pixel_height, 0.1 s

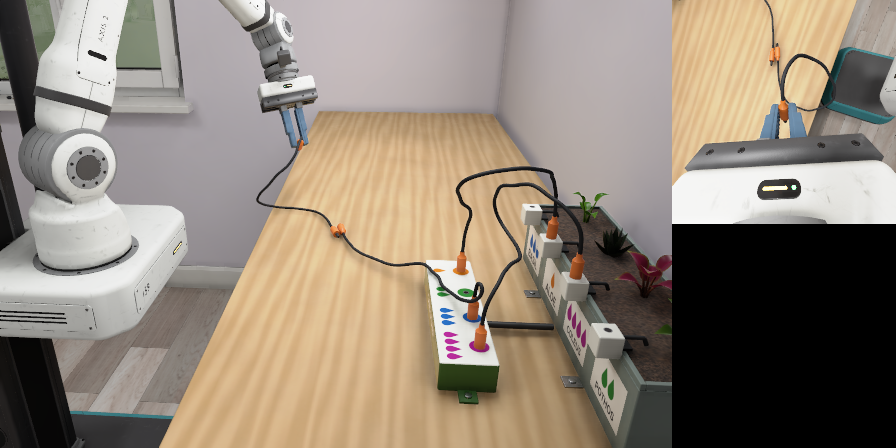R -76 316 1123, 24 88 -40, -94 11 -32, 12. Base. Camera 464, 0 41 91, 100 0 0

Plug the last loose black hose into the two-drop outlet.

R299146150493495496488 B500500500
